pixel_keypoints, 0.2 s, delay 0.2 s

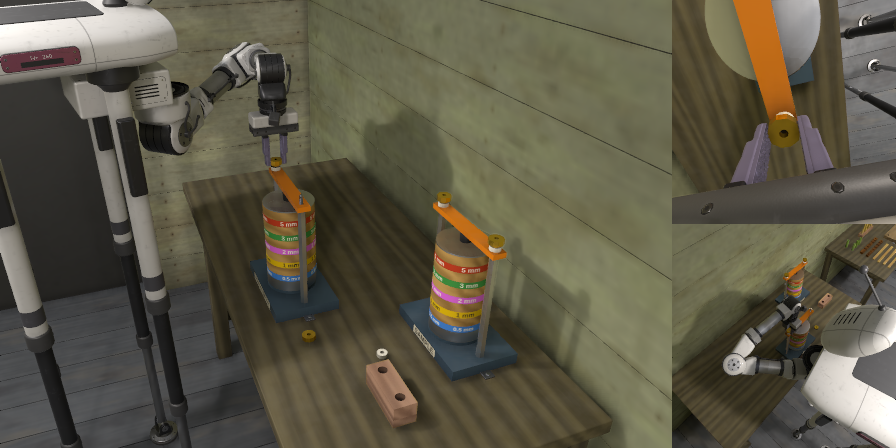R -149 -159 1506, 0 88 48, -93 17 -31, 29. Base. Camera 1673, 0 -87 -49

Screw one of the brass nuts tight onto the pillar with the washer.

R437332500443403492435401508 B500500500
